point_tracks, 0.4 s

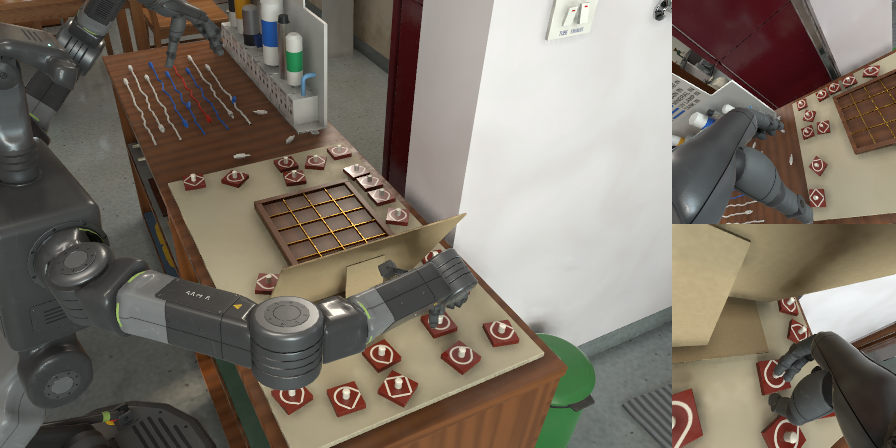R 191 175 1166, -1 79 61, 28 -58 76, 22, tips 15 28 124, 24 66 126, 6 66 126, -10 40 66, -22 39 60. L -302 -359 1295, -1 79 61, -77 38 -51, 96, tips 15 12 123, 21 -106 124, 4 -106 125, -13 -107 122, -28 -104 102. Base. Camera 926, 1 -79 -61
0: (441.6, 267.2, 1.093)
1: (432.6, 321.7, 1.150)
2: (435.9, 306.3, 1.182)
3: (0.015, 0.028, 0.124)
4: (0.024, 0.066, 0.126)
5: (0.006, 0.066, 0.126)
6: (-0.010, 0.040, 0.066)
7: (-0.022, 0.039, 0.060)
10: (185.8, -2.4, 1.222)
11: (168.8, 61.6, 1.266)
12: (217.3, 48.5, 1.325)
13: (0.015, 0.012, 0.123)
14: (0.021, -0.106, 0.124)
15: (0.004, -0.106, 0.125)
16: (-0.013, -0.107, 0.122)
17: (-0.028, -0.104, 0.102)
base: (0.000, 0.000, 0.000)

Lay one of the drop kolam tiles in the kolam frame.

0: (444.7, 262.6, 1.099)
1: (435.5, 317.1, 1.156)
2: (438.8, 301.9, 1.188)
4: (0.023, 0.066, 0.126)
10: (185.9, -2.3, 1.223)
11: (168.9, 61.6, 1.266)
12: (217.4, 48.6, 1.325)
